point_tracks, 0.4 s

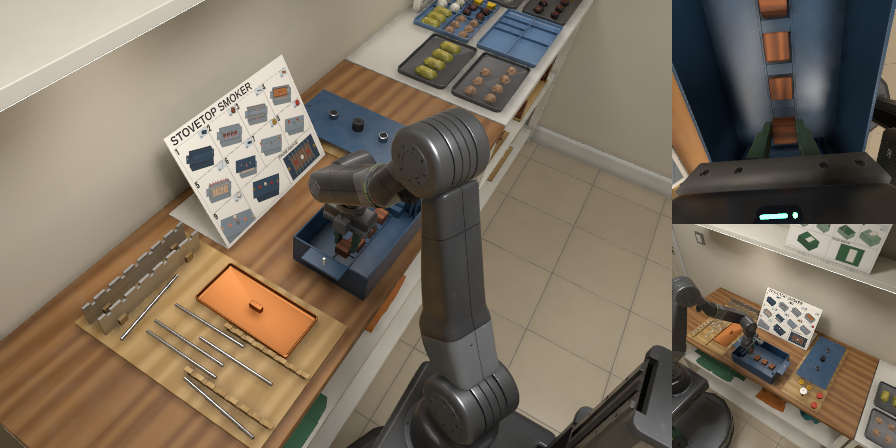R 24 44 1256, -7 66 75, 83 46 -32, 33. Base. Camera 1036, 7 -66 -75
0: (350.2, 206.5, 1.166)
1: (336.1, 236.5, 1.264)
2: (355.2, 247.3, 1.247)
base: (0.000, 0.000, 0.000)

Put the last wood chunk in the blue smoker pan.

0: (348.9, 215.2, 1.187)
1: (336.8, 245.0, 1.284)
2: (352.1, 253.6, 1.270)
